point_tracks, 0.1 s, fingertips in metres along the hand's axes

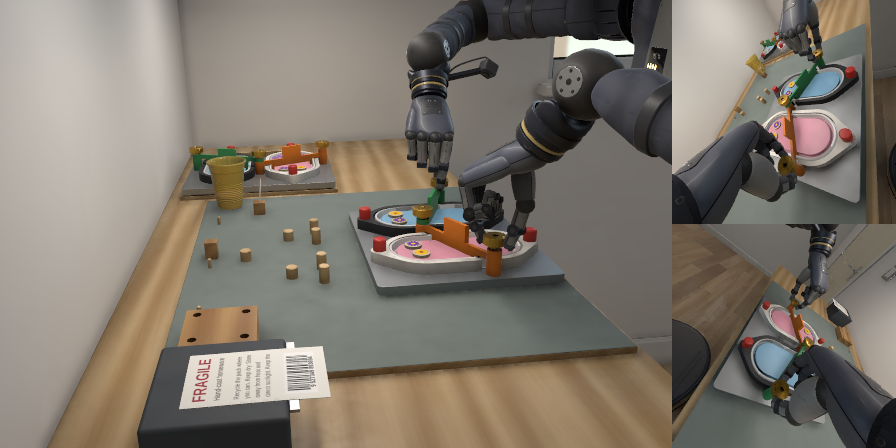R 171 -74 1053, 3 94 34, -8 34 -94, 11, tips 14 28 124, 16 65 125, 7 44 68, -9 40 61, -21 39 54. L 201 16 798, 3 95 32, 75 19 -64, 11, tips 15 -28 124, 15 -65 125, 7 -44 68, -10 -40 60, -21 -40 54. Base. Camera 360, -3 -94 -33
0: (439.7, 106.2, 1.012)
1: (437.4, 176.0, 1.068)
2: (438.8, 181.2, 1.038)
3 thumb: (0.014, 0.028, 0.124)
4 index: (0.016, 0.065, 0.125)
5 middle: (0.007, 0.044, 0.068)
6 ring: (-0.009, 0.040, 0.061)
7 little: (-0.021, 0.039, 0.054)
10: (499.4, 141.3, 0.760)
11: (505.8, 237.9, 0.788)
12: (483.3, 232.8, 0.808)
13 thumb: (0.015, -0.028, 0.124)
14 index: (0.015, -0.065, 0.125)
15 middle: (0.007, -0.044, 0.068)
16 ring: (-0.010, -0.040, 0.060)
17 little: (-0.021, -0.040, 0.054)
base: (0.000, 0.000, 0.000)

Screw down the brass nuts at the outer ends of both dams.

0: (440.7, 106.2, 1.013)
1: (440.4, 177.1, 1.061)
2: (437.2, 180.2, 1.044)
3 thumb: (0.017, 0.041, 0.121)
4 index: (0.017, 0.054, 0.122)
5 middle: (0.007, 0.044, 0.066)
6 ring: (-0.010, 0.040, 0.058)
7 little: (-0.021, 0.040, 0.052)
10: (499.7, 141.8, 0.758)
11: (499.8, 237.9, 0.790)
12: (488.9, 233.2, 0.807)
13 thumb: (0.015, -0.042, 0.120)
14 index: (0.016, -0.055, 0.122)
15 middle: (0.007, -0.044, 0.065)
16 ring: (-0.010, -0.041, 0.057)
17 little: (-0.021, -0.041, 0.052)
